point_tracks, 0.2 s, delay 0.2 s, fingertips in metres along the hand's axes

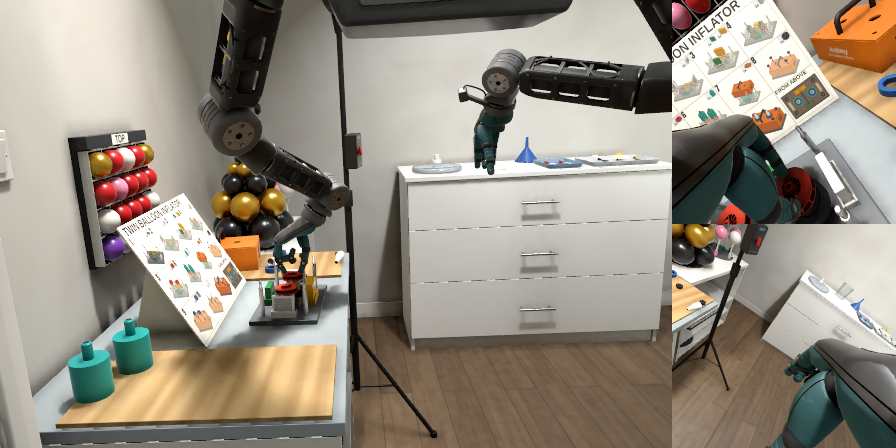R 334 -129 1188, 5 97 22, 7 -22 97, 96, tips 15 -12 123, 21 106 124, 4 106 125, -13 107 122. L -110 112 1331, 4 98 22, 100 -3 -4, 16, tips 14 -25 125, 15 -68 125, 6 -43 74, -10 -40 66. Base. Camera 476, -6 -97 -22
0: (484.6, 110.6, 1.162)
1: (489.9, 168.4, 1.131)
2: (479.2, 162.4, 1.244)
3 thumb: (0.015, -0.012, 0.123)
4 index: (0.021, 0.106, 0.124)
5 middle: (0.004, 0.106, 0.125)
6 ring: (-0.013, 0.107, 0.122)
10: (288.4, 220.7, 1.306)
11: (298.3, 267.2, 1.331)
12: (284.2, 267.6, 1.332)
13 thumb: (0.014, -0.025, 0.125)
14 index: (0.015, -0.068, 0.125)
15 middle: (0.006, -0.043, 0.074)
16 ring: (-0.010, -0.040, 0.066)
base: (0.000, 0.000, 0.000)

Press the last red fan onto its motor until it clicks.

0: (484.9, 110.7, 1.161)
1: (490.1, 168.5, 1.131)
2: (479.4, 162.6, 1.243)
10: (288.6, 225.8, 1.305)
11: (298.6, 272.2, 1.329)
12: (284.6, 272.7, 1.331)
13 thumb: (0.015, -0.026, 0.125)
14 index: (0.016, -0.069, 0.125)
